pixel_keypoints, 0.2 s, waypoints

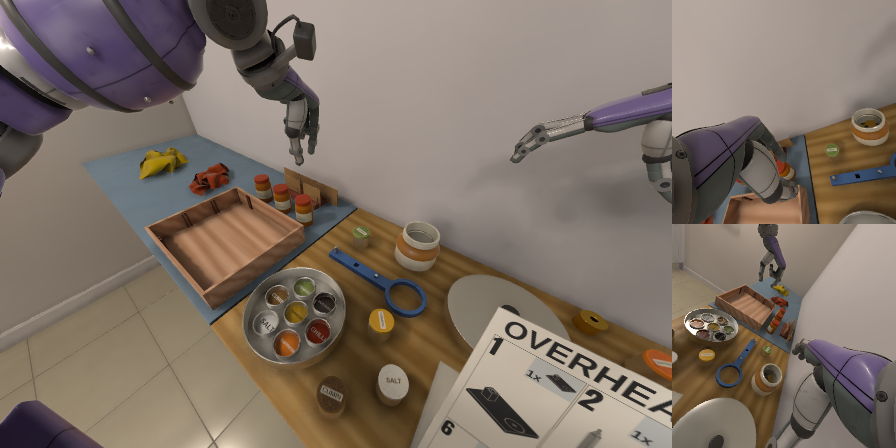R 348 -59 320, 0 77 64, -71 -45 54, 96, tips 15 -36 106, 21 129 107, 4 130 108, -12 131 105. L -56 -132 409, 0 76 64, -34 61 -72, 19, tips 15 -23 125, 15 -71 126, 7 -43 74, -10 -40 66. Base. Head 20 40. Camera 1299, 0 -77 -64

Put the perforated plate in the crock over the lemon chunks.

R816291499t500500501i500500501m500500500r500500500 L462274499t500500500i500500500m500500500r500500500 B491477503
